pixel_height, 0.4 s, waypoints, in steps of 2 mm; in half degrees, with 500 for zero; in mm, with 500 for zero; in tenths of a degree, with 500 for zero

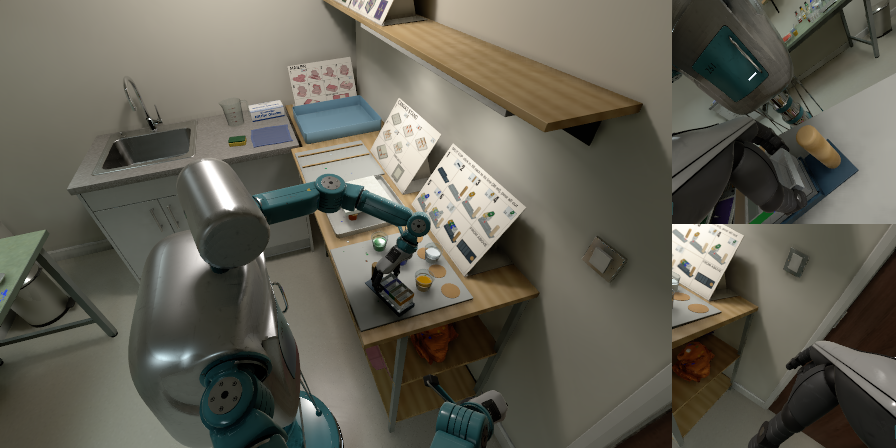R 244 805 285, -8 96 26, 96 0 29, 71, tips 15 -12 123, 16 105 124, 6 43 74. L 106 865 692, -1 100 1, 81 0 59, 55, tips 13 -11 124, 21 -81 125, 4 -82 125. Base. Camera 1832, -4 66 75, 100 6 0

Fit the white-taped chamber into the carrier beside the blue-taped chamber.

R471408513500500500499t500500500i500499500m500500500 L385280484500500500512t501506500i500494500m500495500 B500500500
